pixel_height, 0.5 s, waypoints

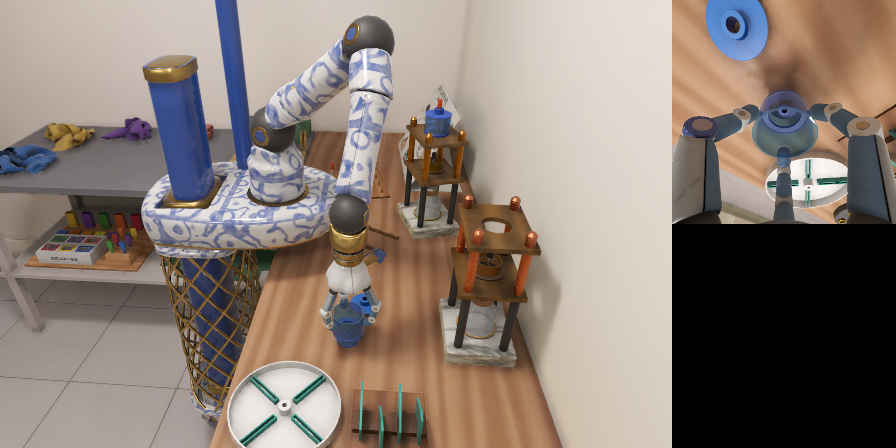R 19 690 733, -1 100 -1, 18 -1 -98, 66, tips 0 -40 147, 36 21 147, -35 20 147. Base. Camera 762, -1 53 85, 100 1 0

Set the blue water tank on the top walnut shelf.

R347307095500500500484t500512497i485491496m515491496 B500500500
